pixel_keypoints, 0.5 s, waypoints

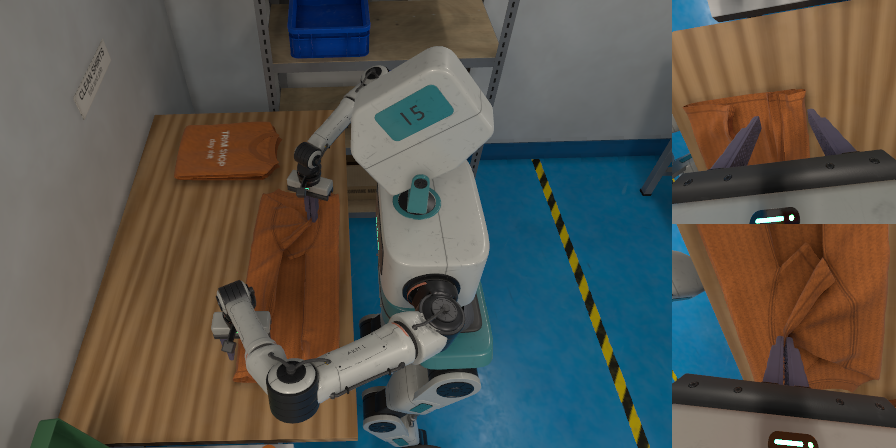R -74 -23 1678, 2 65 76, -93 -27 26, 3. L -214 324 1333, 1 65 76, -100 2 0, 81. Base. Camera 2071, -2 -64 -76

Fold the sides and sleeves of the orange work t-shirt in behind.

R480454495483494496479492495 L407656500 B500500500
